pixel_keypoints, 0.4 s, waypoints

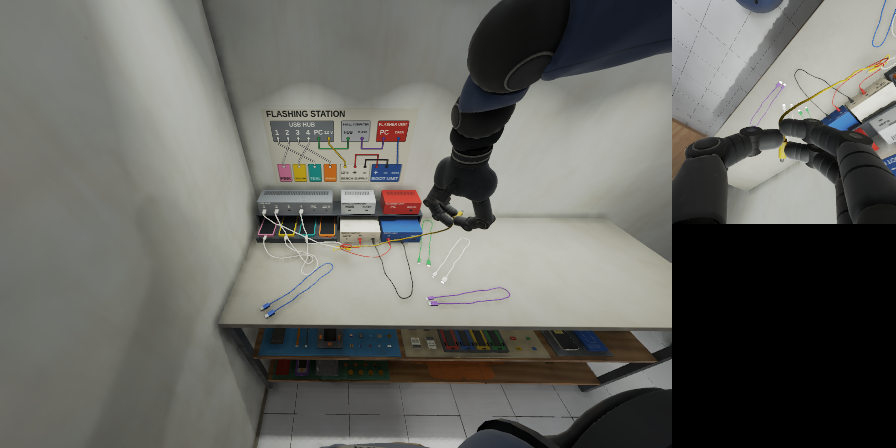R 278 -8 531, 24 61 76, -63 -50 60, 0, tips 0 -12 159, 15 4 160, -15 11 161. Base. Camera 761, 0 -76 -65

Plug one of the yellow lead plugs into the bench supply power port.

R625434496619495496611488496t500509495i500494496m500491495 B500500500
